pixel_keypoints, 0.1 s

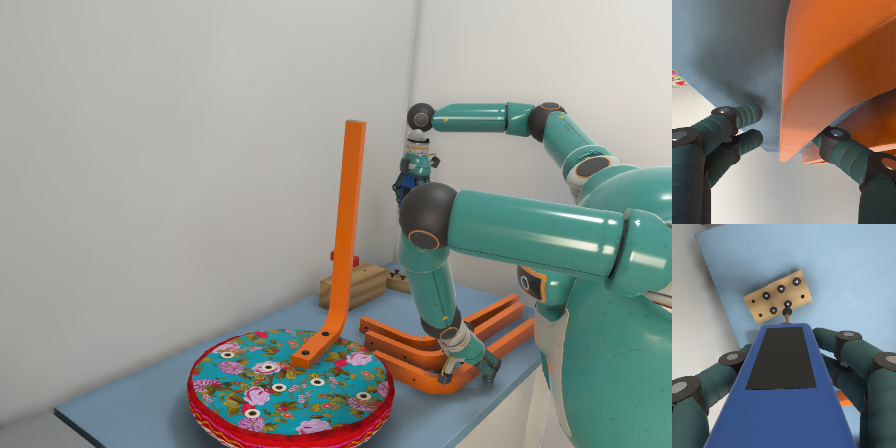R 191 -42 1641, -8 94 32, 65 30 -70, 36, tips 0 -25 145, 12 28 146, -12 28 147. L 286 289 1289, 43 52 74, -75 -24 61, 34, tips 0 26 145, 12 -25 147, -12 -25 147. Base. Camera 663, 7 -95 -30

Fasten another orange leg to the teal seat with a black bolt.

R578406500567471496578477503t500529487i500475491m500476492 L622673500626699501652716498t500500500i500500500m500500500 B500500500
